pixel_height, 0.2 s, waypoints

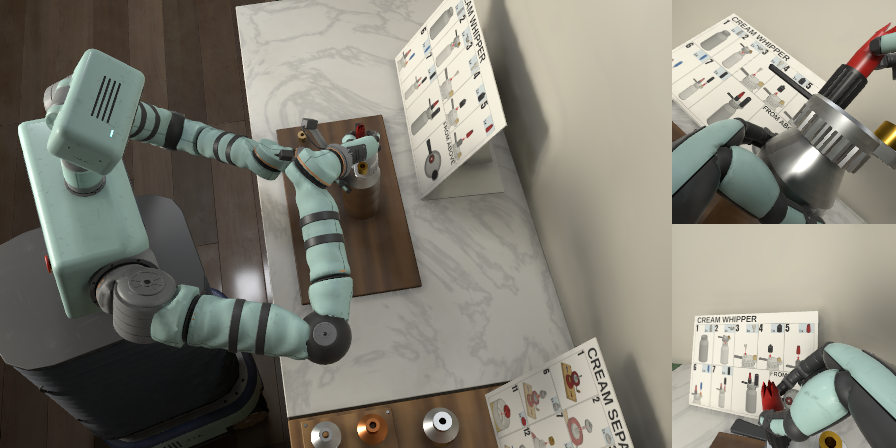R 20 1203 860, -2 61 79, 100 -1 4, 12, tips 13 22 104, 13 55 105, 6 38 53. L 16 1336 849, 75 9 -65, -65 -1 -76, 77, tips 13 3 105, 20 -88 105, 5 -84 105. Base. Camera 1469, -2 88 48, 100 3 0

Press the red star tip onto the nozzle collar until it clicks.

R361136284500500500509t500493500i500506500m500499503 L359174132500500500485t500481502i499509503m500509500 B500500500
